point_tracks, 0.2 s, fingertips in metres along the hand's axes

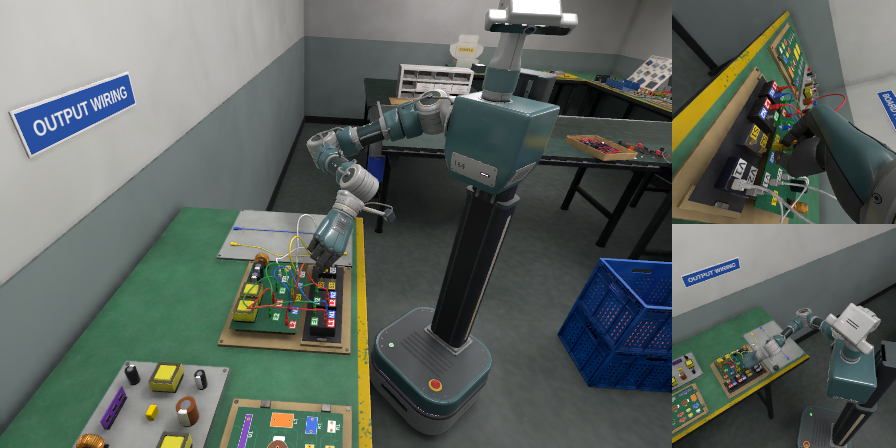R -39 104 845, -50 75 44, -10 46 -89, 0, tips 15 40 123, 17 50 124, 7 45 64, -10 42 57, -22 41 52. Base. Camera 1425, 5 -84 -54
0: (344.5, 229.6, 0.793)
1: (319.2, 264.9, 0.854)
2: (318.0, 269.7, 0.837)
3 thumb: (0.015, 0.040, 0.123)
4 index: (0.017, 0.050, 0.124)
5 middle: (0.007, 0.045, 0.064)
6 ring: (-0.010, 0.042, 0.057)
7 little: (-0.022, 0.041, 0.052)
base: (0.000, 0.000, 0.000)

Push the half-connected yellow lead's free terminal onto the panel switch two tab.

0: (341.4, 229.5, 0.794)
1: (316.2, 264.7, 0.855)
2: (314.9, 269.5, 0.837)
3 thumb: (0.015, 0.043, 0.122)
4 index: (0.017, 0.048, 0.123)
5 middle: (0.007, 0.045, 0.063)
6 ring: (-0.010, 0.043, 0.057)
7 little: (-0.022, 0.041, 0.051)
